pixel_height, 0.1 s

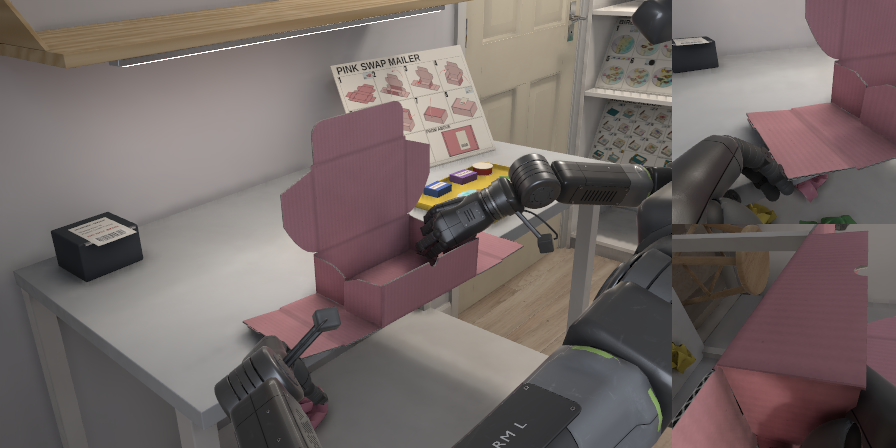R 144 526 1094, -47 65 60, -79 0 -61, 0, tips 15 38 124, 24 49 125, 6 51 124, -10 43 56, -22 42 51. L -67 549 748, 42 78 47, 57 18 -80, 49, tips 15 -14 125, 22 -77 125, 5 -80 126, -10 -40 66, -21 -39 59. Base. Camera 549, -2 39 92, 100 5 0

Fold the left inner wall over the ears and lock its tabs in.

R428252014500500499500t506521492i496489495m500497499r500500500l501500500 L312352033491502512503t500500500i502497501m501496500r500500500l500500500 B500500500
